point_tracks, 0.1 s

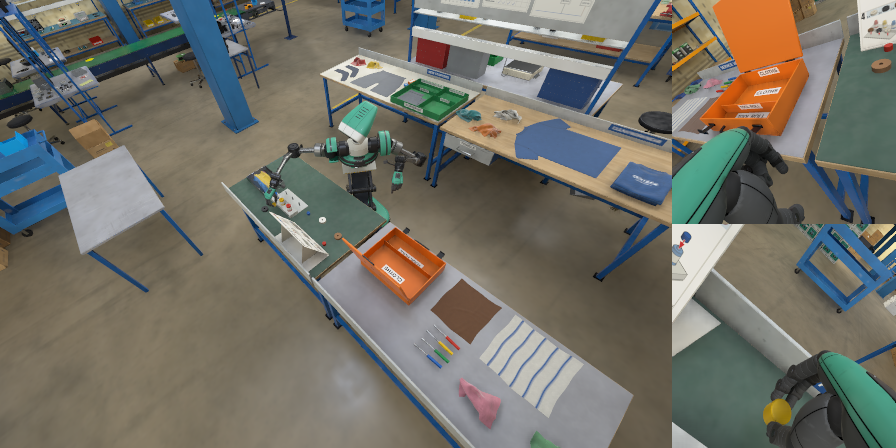R -480 -155 2156, 11 62 77, -69 61 -39, 18, tips 15 28 124, 25 61 125, 6 61 125, -10 43 56, -22 42 51. L 410 -249 2038, -7 67 73, 14 -72 68, 23, tips 15 -21 124, 15 -73 125, 6 -43 74, -10 -40 66, -21 -39 60. Base. Camera 1656, -12 -62 -78
0: (268.0, 191.8, 2.063)
1: (274.6, 201.4, 2.163)
2: (270.8, 204.3, 2.148)
3: (0.015, 0.028, 0.124)
4: (0.025, 0.061, 0.125)
5: (0.006, 0.061, 0.125)
6: (-0.010, 0.043, 0.056)
7: (-0.022, 0.042, 0.051)
10: (395.1, 175.6, 1.950)
11: (391.4, 186.9, 2.053)
12: (391.3, 190.6, 2.024)
13: (0.015, -0.021, 0.124)
14: (0.015, -0.073, 0.125)
15: (0.006, -0.043, 0.074)
16: (-0.010, -0.040, 0.066)
17: (-0.021, -0.039, 0.060)
base: (0.000, 0.000, 0.000)

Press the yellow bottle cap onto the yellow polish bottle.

0: (268.6, 189.7, 2.069)
1: (274.5, 199.9, 2.166)
2: (272.2, 201.7, 2.158)
3: (0.018, 0.053, 0.115)
4: (0.021, 0.047, 0.120)
5: (0.006, 0.049, 0.119)
7: (-0.021, 0.041, 0.051)
10: (395.1, 175.6, 1.950)
11: (391.4, 186.9, 2.053)
12: (391.4, 190.7, 2.024)
13: (0.015, -0.020, 0.124)
16: (-0.010, -0.040, 0.065)
17: (-0.021, -0.039, 0.059)
